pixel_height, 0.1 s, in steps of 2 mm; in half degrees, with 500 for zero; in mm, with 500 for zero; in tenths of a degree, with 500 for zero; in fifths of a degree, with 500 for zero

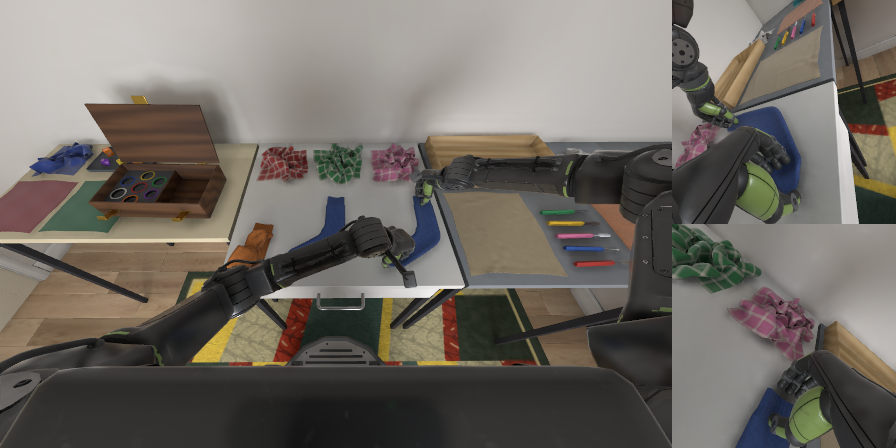R 283 562 503, -1 100 -1, 1 1 100, 32, tips 14 24 124, 21 70 125, 4 70 125, -12 71 122, -28 73 109. L 158 562 270, 0 100 0, -83 0 -55, 36, tips 15 -22 124, 21 -72 125, 4 -72 125, -12 -73 122, -27 -74 109. Base. Head 0 55. Camera 1362, 0 82 57, 100 0 0

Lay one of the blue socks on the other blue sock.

R420196399500500500501t500500500i500500500m500500500r500499500l500500500 L393260398500500500499t500500501i500500500m499500500r500500500l500500500 B500500500 E499500
